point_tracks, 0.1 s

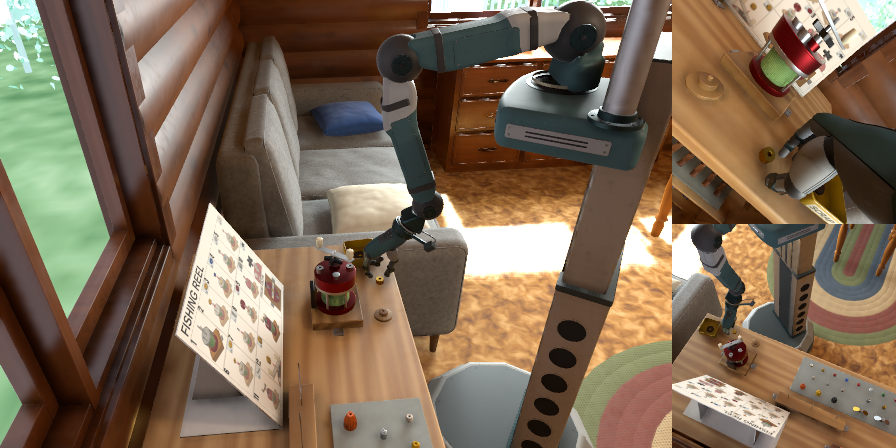R 113 131 1319, 1 78 62, -100 6 -7, 16, tips 15 24 124, 15 68 125, 7 43 75. Base. Camera 839, -1 -84 -54
0: (379.9, 237.7, 1.245)
1: (384.4, 271.7, 1.321)
2: (370.8, 272.7, 1.318)
3: (0.015, 0.024, 0.124)
4: (0.015, 0.068, 0.125)
5: (0.007, 0.043, 0.075)
base: (0.000, 0.000, 0.000)

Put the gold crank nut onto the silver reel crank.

0: (379.7, 238.7, 1.241)
1: (384.9, 273.7, 1.314)
2: (370.4, 274.5, 1.312)
4: (0.015, 0.071, 0.126)
